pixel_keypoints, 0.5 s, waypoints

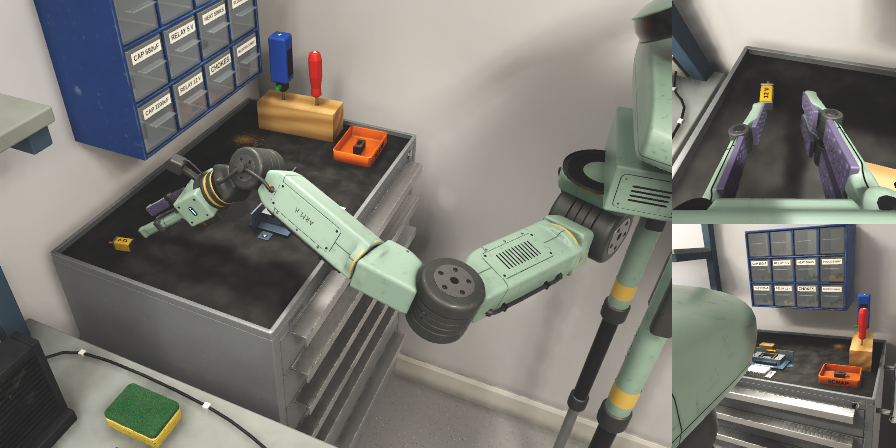R -325 -5 1116, -81 34 48, 21 -60 77, 38. Base. Camera 734, 0 -79 -61

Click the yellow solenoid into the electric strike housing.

R349470488297523488311493489 B500500500
